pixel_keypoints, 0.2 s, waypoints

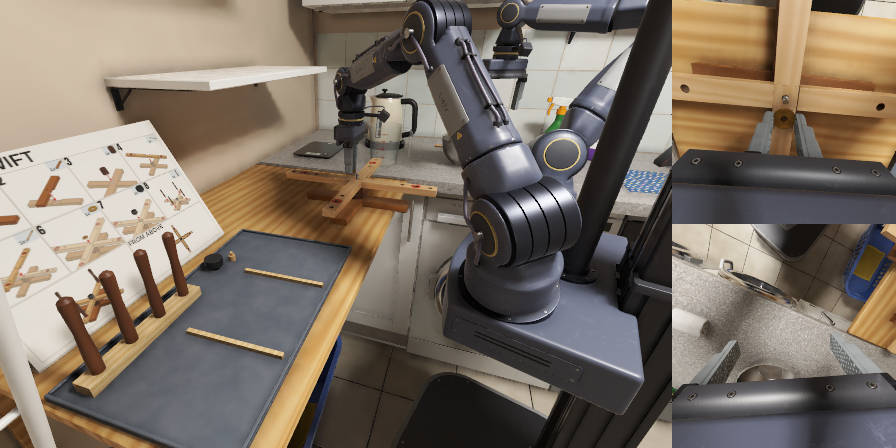R 456 -338 952, 1 88 47, -99 8 -13, 110. L 41 -160 939, 1 89 46, -35 44 -83, 25. Base. Camera 401, -1 -89 -46

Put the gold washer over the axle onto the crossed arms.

R667253500678322500636324500 L519351495517418506520415485 B500500500
